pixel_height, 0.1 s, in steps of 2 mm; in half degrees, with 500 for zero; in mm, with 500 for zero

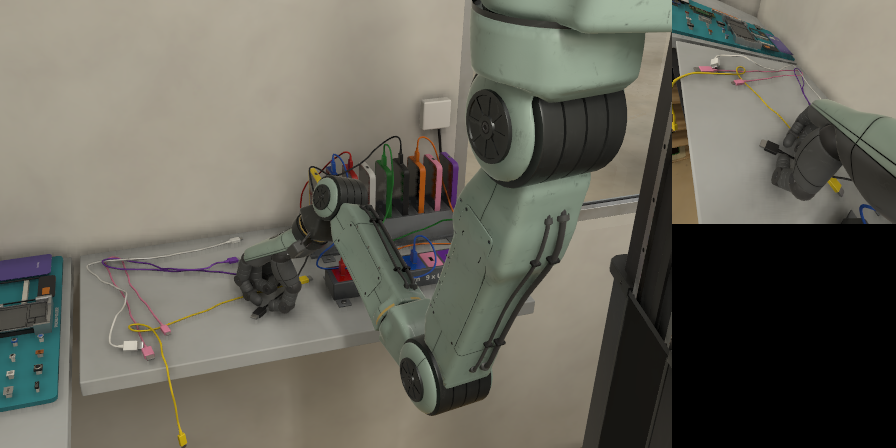R -127 765 1124, -7 99 -10, -83 0 56, 5, tips 22 39 128, 24 74 130, 8 53 90, -14 48 80. Camera 1612, 0 47 88, 100 1 0

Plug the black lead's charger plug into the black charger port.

R266309422500500500495t501507497i501492497m500499496r500500497
